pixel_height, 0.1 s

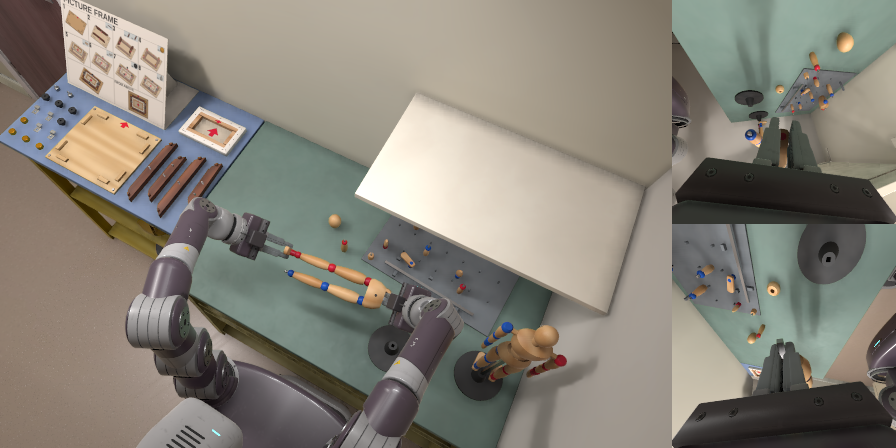R 130 1061 323, -31 85 42, -36 31 -88, 7. L -119 1047 446, 75 66 -6, 36 -33 87, 16. Base. Camera 1284, 0 90 44, 100 0 0

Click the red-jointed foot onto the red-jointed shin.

R390300224500501500493 L282248237500500501517 B500500500
